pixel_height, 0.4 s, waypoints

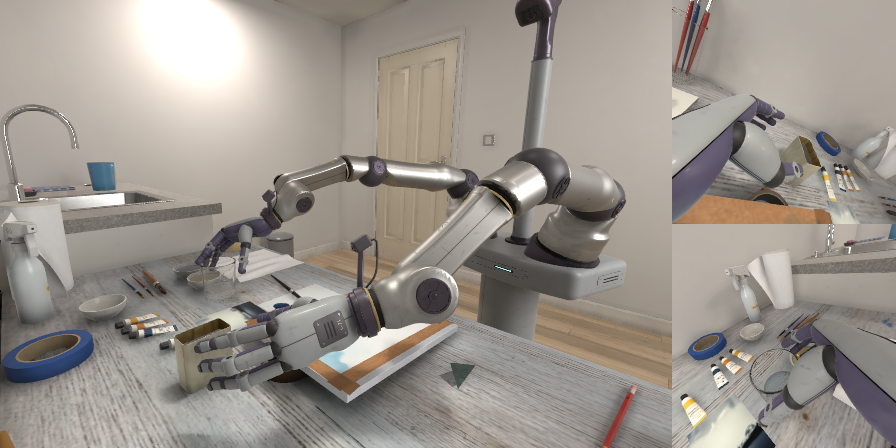R -275 256 741, -27 72 -63, -92 -1 38, 104, tips 16 -8 137, 28 112 138, 6 111 138, -17 109 134. L -123 242 415, -80 36 48, 52 2 86, 88, tips 20 -18 137, 29 -122 134, 6 -124 137, -18 -123 132. Camera 337, 0 21 98, 100 1 0

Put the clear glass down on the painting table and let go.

R232241127500500500501t500501500i500498500m500500500r500502500 L267318124500500500501t500500500i500498499r500500500
